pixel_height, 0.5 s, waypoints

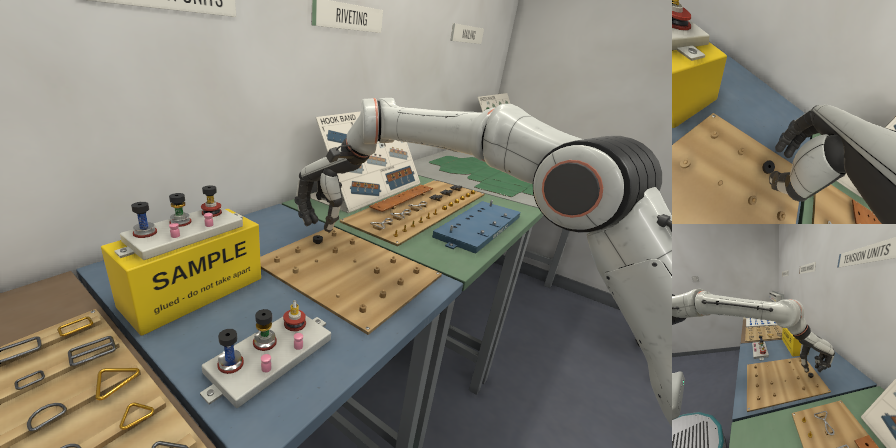R -23 382 834, 0 100 -1, -74 1 67, 36, tips 21 37 177, 33 95 178, 9 95 178, -14 57 94, -30 56 85. Camera 441, 2 42 91, 100 -5 0

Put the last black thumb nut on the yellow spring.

R316234022500500500501t500499500i500500500m500500500r500500500l500500500
